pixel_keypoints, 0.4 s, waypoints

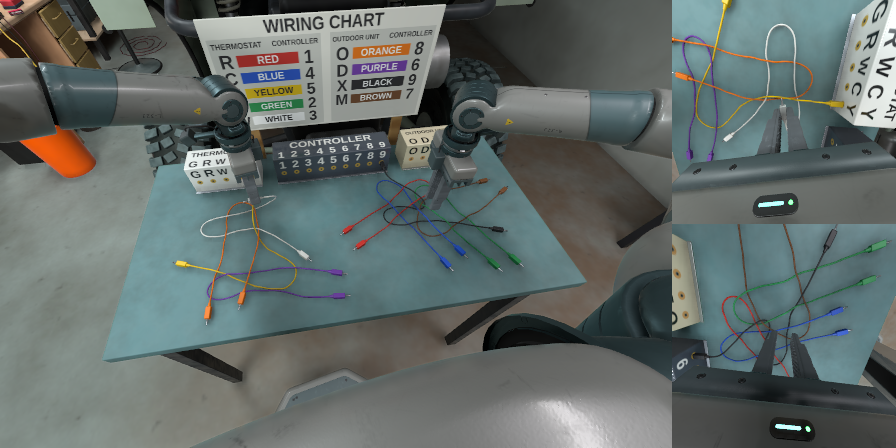R 247 -61 714, 0 57 82, 11 81 -57, 25. L -208 -69 715, -2 58 81, -38 -75 54, 11. Base. Camera 631, 0 -58 -82

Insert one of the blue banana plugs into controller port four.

R644448427627490434618507441 L382392525400442519394448529
